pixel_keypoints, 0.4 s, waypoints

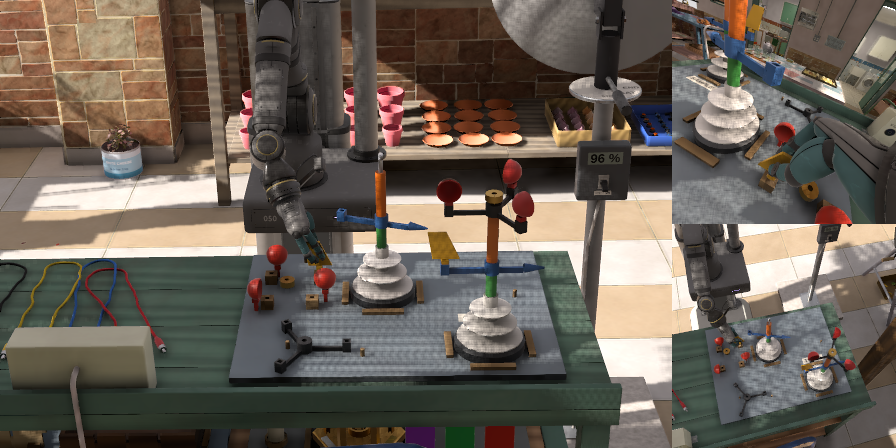R -32 57 2045, 46 80 38, -3 44 -90, 0, tips 13 30 104, 17 41 105, 4 43 105. Base. Camera 1891, -3 -89 -45

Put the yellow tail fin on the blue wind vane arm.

R443362477478443472475452470t501511497i500497498m500497499 B500500500
